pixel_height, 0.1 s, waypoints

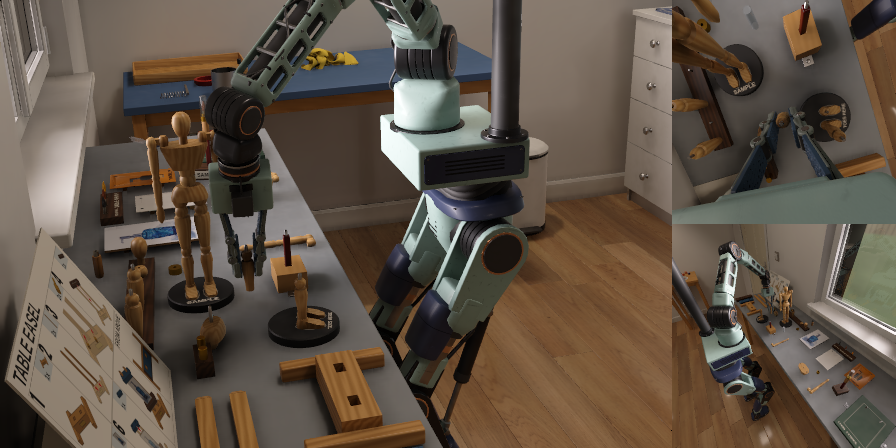R -176 606 1356, -4 97 24, 99 1 12, 20. Base. Camera 723, -2 37 93, 100 5 0

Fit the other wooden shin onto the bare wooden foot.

R289270101501510499491 B500500500
